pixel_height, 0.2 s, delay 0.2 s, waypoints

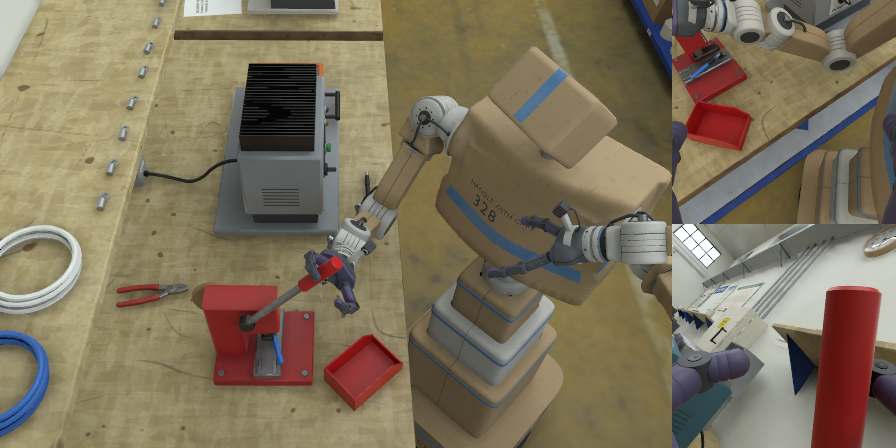R -9 960 612, -16 -54 -82, -63 -58 51, 46, tips 0 -29 131, 0 34 132. L 330 937 701, -67 61 42, 55 3 83, 126, tips 0 75 146, 0 -74 147. Camera 1335, 0 78 63, 100 -1 0

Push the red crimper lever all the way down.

R271273428492516450504t500498500i500501496 L511245398500500500500
